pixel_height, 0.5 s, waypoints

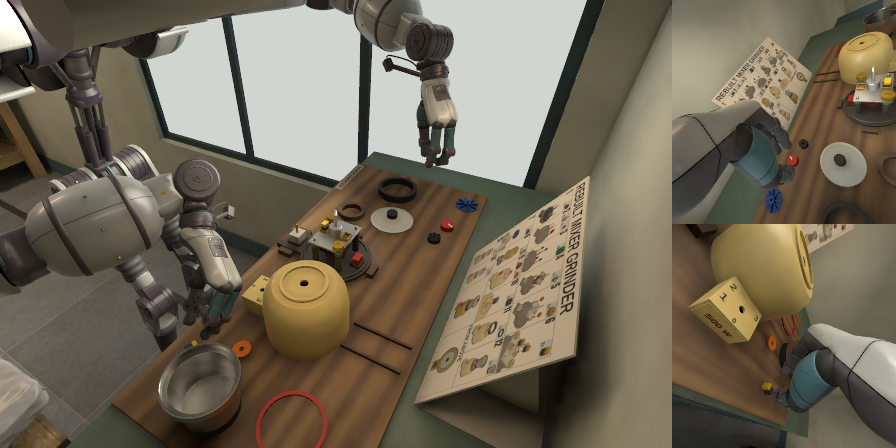R -258 560 423, -41 78 -47, 76 1 -65, 13, tips 21 35 154, 23 81 155, 9 54 93. L 220 433 814, 0 100 1, -27 -1 96, 27, tips 21 -34 153, 34 -81 155, 9 -82 154. Base. Camera 629, -1 62 78, 100 2 0

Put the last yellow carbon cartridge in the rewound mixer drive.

R190327069498510503499t501500500i500500500m500500500 L429154196500500500500t500500501i500500500m500500500 B500500500
